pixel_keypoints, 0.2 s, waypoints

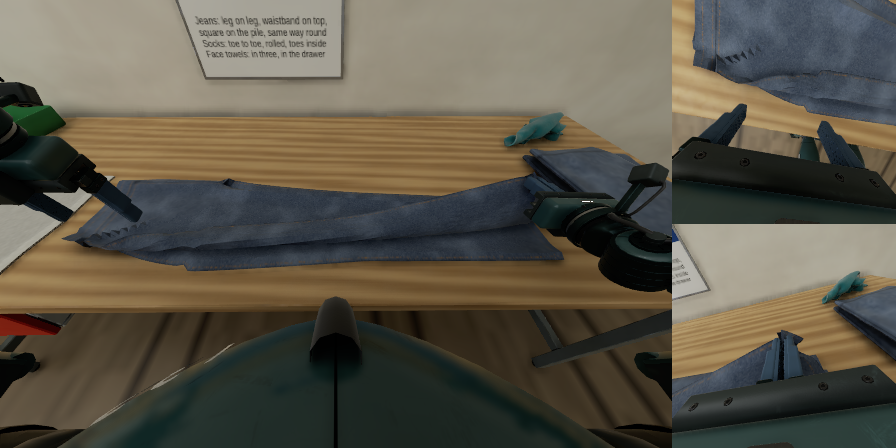R 400 -81 450, 6 -61 79, 100 3 -5, 4. L -366 -17 341, 0 53 85, 100 1 0, 100. Base. Head 0 48. Camera 1213, 0 -67 -74

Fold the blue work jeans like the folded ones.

R748450472691414493701415493 B500500500 E500500
